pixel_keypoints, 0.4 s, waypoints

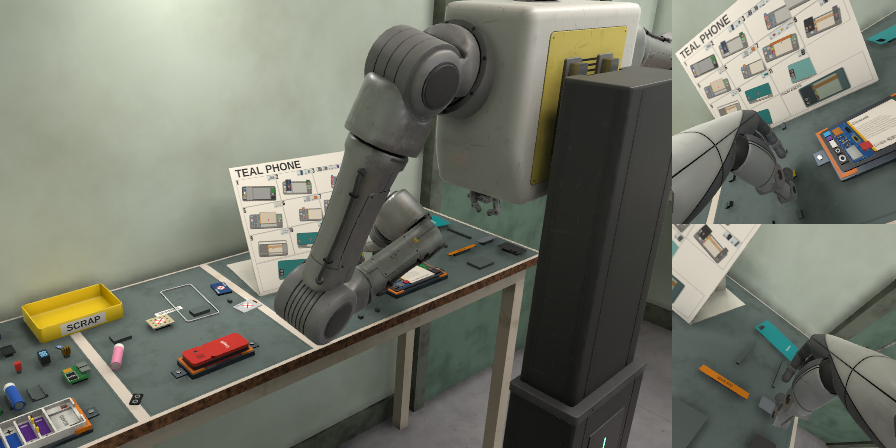R 396 -31 1718, -2 93 37, -63 -30 72, 8, tips 17 33 123, 18 68 124, 7 47 80, -11 44 71. L 69 129 1434, 3 91 42, 71 27 -65, 7, tips 17 -34 122, 18 -68 123, 7 -47 81, -11 -44 72. Base. Camera 697, 2 -93 -37

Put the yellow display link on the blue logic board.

R651417500t500500500i500500500m500500500r500500500 L519517490526592490515585492t500501500i500500500m500500500r500500500 B500500500
